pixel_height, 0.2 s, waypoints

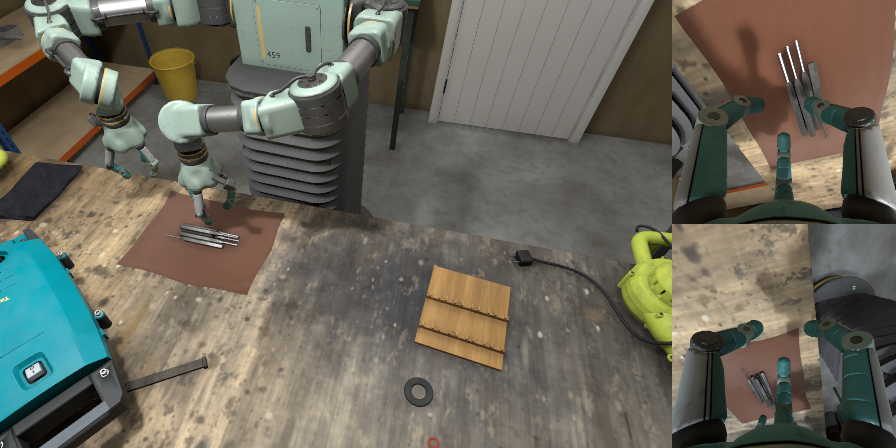R -479 687 805, -1 99 10, 83 -5 55, 54, tips 0 -35 147, 30 17 146, -30 17 146. L -287 716 691, 4 100 -4, -5 -4 -100, 52, tips 0 34 147, 29 -17 147, -29 -17 147. Base. Camera 787, 1 74 67, 100 -1 0

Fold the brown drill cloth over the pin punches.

R165171078510519500501t500500500i501500501m499500501 L225200079505477495502t500501500i501499500m499499500 B500500500
